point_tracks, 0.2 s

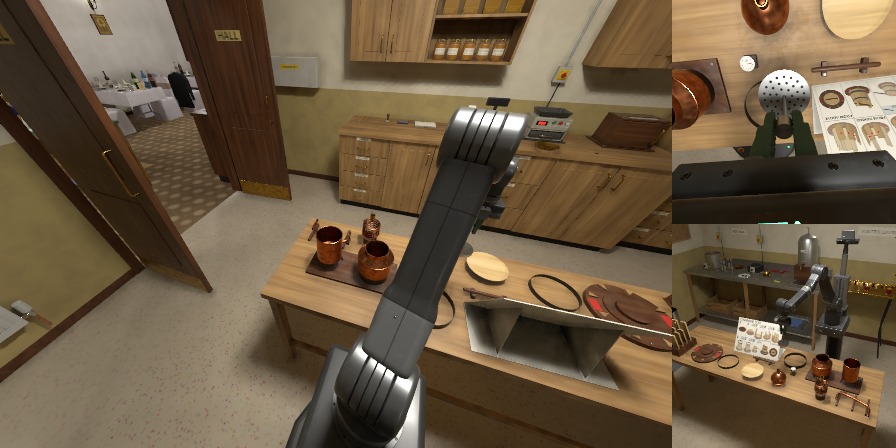R 463 18 774, 0 77 64, 95 20 -25, 17. Base. Camera 841, 0 -77 -64
0: (483.5, 199.1, 0.698)
1: (463.0, 227.1, 0.779)
2: (474.8, 229.4, 0.770)
base: (0.000, 0.000, 0.000)

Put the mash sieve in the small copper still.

0: (483.7, 199.0, 0.697)
1: (465.7, 227.5, 0.776)
2: (472.1, 228.8, 0.771)
base: (0.006, 0.038, 0.000)
